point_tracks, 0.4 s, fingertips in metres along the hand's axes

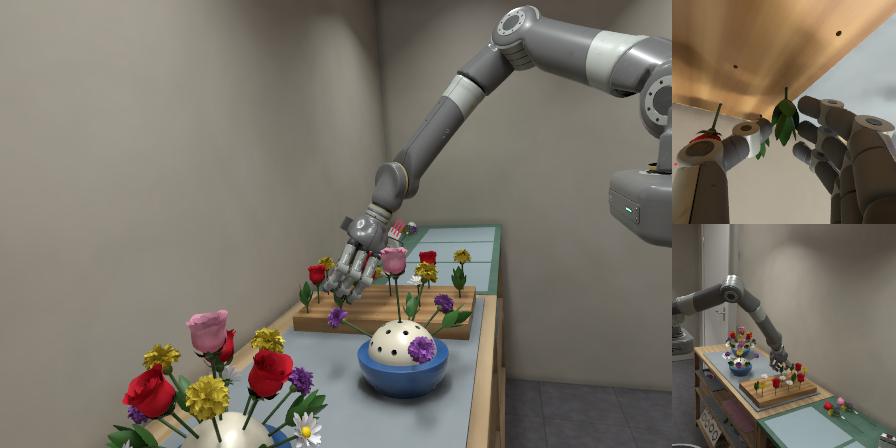R 7 145 1075, -48 88 0, 17 10 -98, 28, tips 0 -26 175, 30 23 177, 0 26 178, -30 23 177. Base. Camera 426, -9 -98 -16
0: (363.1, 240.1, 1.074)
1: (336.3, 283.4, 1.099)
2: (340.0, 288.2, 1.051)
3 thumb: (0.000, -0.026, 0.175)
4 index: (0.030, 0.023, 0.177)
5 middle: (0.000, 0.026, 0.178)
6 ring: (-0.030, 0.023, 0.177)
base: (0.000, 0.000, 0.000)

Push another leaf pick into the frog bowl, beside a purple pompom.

0: (363.0, 238.0, 1.074)
1: (336.7, 282.1, 1.090)
2: (339.2, 285.2, 1.059)
3 thumb: (0.000, -0.017, 0.172)
4 index: (0.030, 0.019, 0.176)
5 middle: (0.000, 0.016, 0.176)
6 ring: (-0.030, 0.018, 0.176)
